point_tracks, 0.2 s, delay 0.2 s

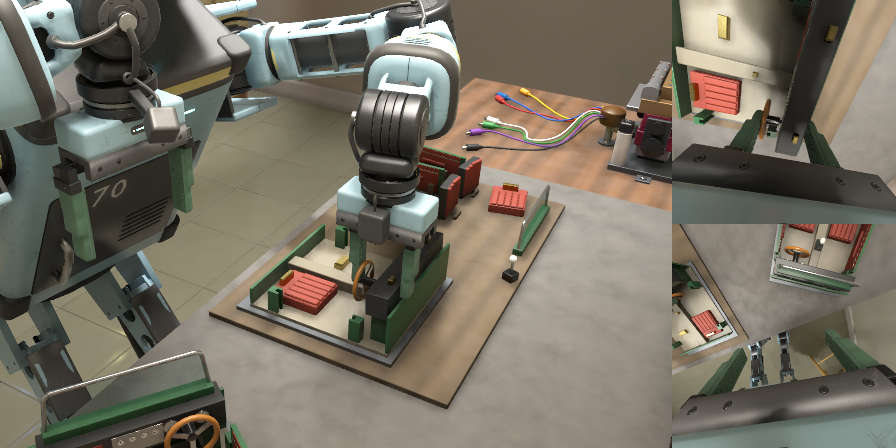R -199 -3 724, -2 86 51, -62 39 -68, 110. L 58 68 904, -2 86 51, 88 26 -41, 56. Base. Camera 609, 2 -86 -51
0: (119.8, 107.0, 0.662)
1: (184.8, 196.7, 0.768)
2: (78.9, 247.2, 0.679)
10: (387.0, 192.7, 0.844)
11: (409.5, 287.0, 0.889)
12: (354.5, 269.2, 0.920)
base: (0.000, 0.000, 0.000)

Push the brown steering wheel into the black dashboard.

0: (119.7, 106.8, 0.662)
1: (184.7, 196.5, 0.768)
2: (78.8, 247.0, 0.679)
10: (390.1, 193.1, 0.841)
11: (408.2, 286.3, 0.889)
12: (360.3, 270.6, 0.916)
